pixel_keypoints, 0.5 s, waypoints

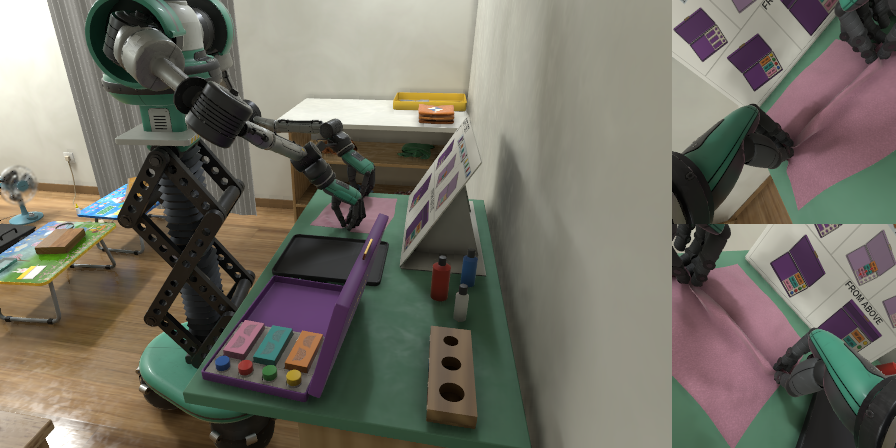R 32 -4 1228, 2 89 45, 100 -3 2, 1, tips 15 37 123, 22 49 125, 5 57 123, -13 49 122, -28 51 110. L 77 -91 1400, 3 89 45, -88 -19 44, 0, tips 15 -38 125, 21 -51 126, 2 -48 126, -13 -47 121, -28 -49 110. Base. Camera 1358, -2 -90 -45

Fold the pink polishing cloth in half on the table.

R510431497509493497513493497t503526489i496483492m500498500r500499500l500499500 L523397498520451500527454497t504469486i498518492m503510495l500500500 B500500500
